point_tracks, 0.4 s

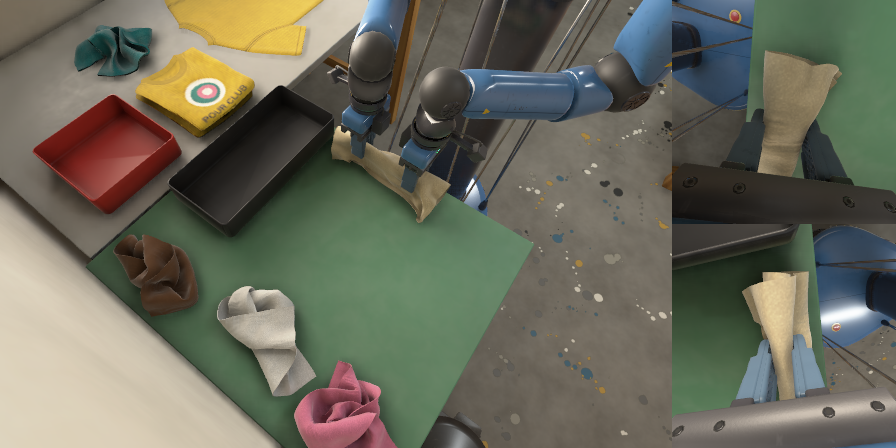R 56 -165 821, -1 48 88, 61 -69 38, 21. L 161 -95 787, -2 47 88, -61 69 -38, 39. Base. Camera 1503, 1 -47 -88
0: (366.0, 103.6, 0.716)
1: (355.8, 151.7, 0.814)
2: (367.0, 139.8, 0.829)
10: (427.4, 137.1, 0.682)
11: (406.1, 185.9, 0.776)
12: (421.5, 167.1, 0.799)
base: (0.000, 0.000, 0.000)

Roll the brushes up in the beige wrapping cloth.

0: (373.5, 96.2, 0.727)
1: (362.8, 144.3, 0.825)
2: (373.3, 133.2, 0.840)
10: (433.9, 129.4, 0.692)
11: (412.6, 177.8, 0.787)
12: (426.6, 160.3, 0.809)
